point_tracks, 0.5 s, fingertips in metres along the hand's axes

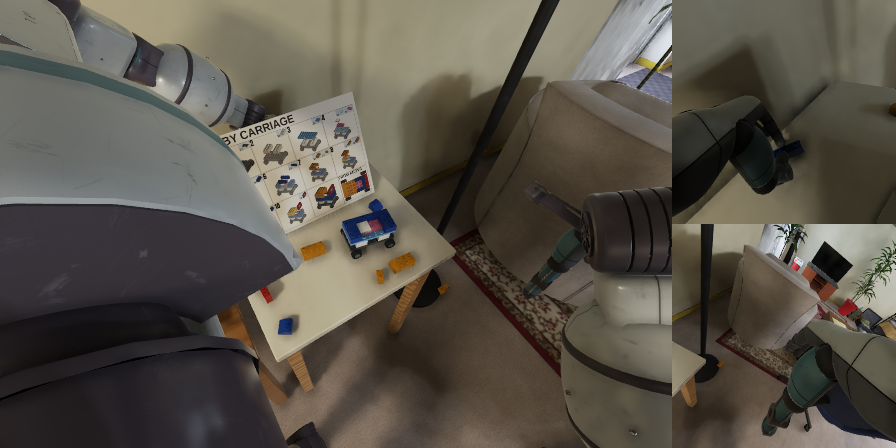R 381 76 513, 0 60 80, 85 -42 31, 119, tips 21 -14 152, 30 130 154, 6 130 155. L -199 -262 1047, 13 53 84, 13 83 -54, 1, tips 24 -42 133, 27 -72 136, 9 -54 83. Base. Head 58 53. Camera 1456, 0 -60 -80
0: (611.1, 226.1, 0.417)
1: (532.8, 287.5, 0.492)
2: (583.7, 249.5, 0.535)
3 thumb: (0.021, -0.014, 0.152)
4 index: (0.030, 0.130, 0.154)
5 middle: (0.006, 0.130, 0.155)
10: (266.7, 119.3, 0.947)
11: (277.7, 149.7, 1.042)
12: (277.5, 145.5, 1.053)
13 thumb: (0.024, -0.042, 0.133)
14 index: (0.027, -0.072, 0.136)
15 middle: (0.009, -0.054, 0.083)
base: (0.000, 0.000, 0.000)
head: (1.021, 0.930)

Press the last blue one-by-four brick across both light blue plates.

0: (611.4, 226.2, 0.416)
1: (533.0, 287.7, 0.491)
2: (583.9, 249.6, 0.534)
10: (258.5, 96.9, 0.880)
11: (270.5, 132.4, 0.972)
12: (272.2, 128.3, 0.983)
13 thumb: (0.025, -0.050, 0.130)
14 index: (0.028, -0.065, 0.133)
15 middle: (0.009, -0.055, 0.079)
